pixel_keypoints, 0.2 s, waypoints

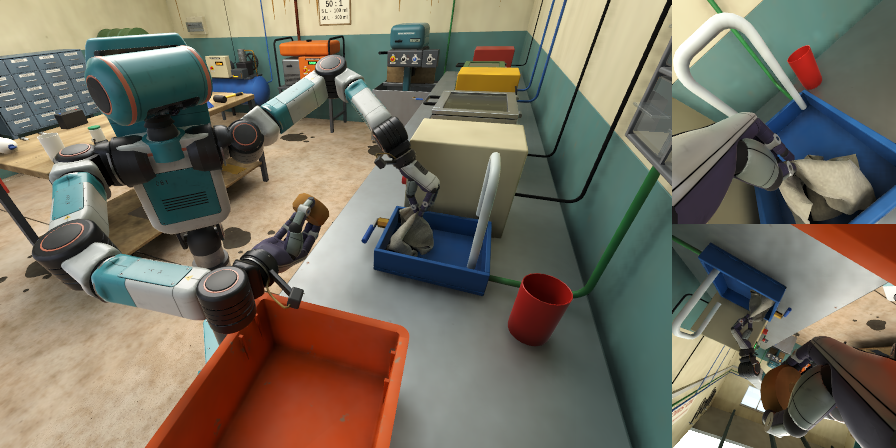R -41 -21 588, 45 -87 22, 13 31 94, 60, tips 14 11 122, 21 86 123, 4 86 123, -13 82 120, -28 82 106. L 229 -35 862, 2 85 53, -88 -24 42, 0, tips 15 -41 123, 22 -53 121, 4 -47 123, -12 -47 120, -28 -49 106. Camera 596, -4 -83 -56

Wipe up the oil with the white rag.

R446569498473473511481491488t501522496i499488500m501489498r501497500l500500500 L593361426581430434592433430t508454465i498525487m502514491r500500500
